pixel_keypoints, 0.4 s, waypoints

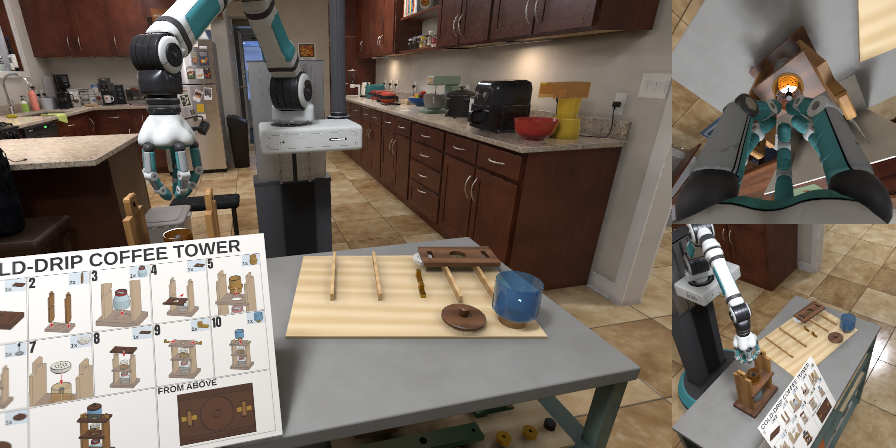R -325 -67 776, 0 95 31, 18 31 -94, 20, tips 0 -18 147, 16 -5 146, 11 14 147, -10 15 147, -17 -6 147. Base. Camera 502, -2 -93 -37

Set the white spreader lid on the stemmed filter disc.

R385315587379401517377394523t500501500i500500500m499500500r500500500l500500500 B500500500
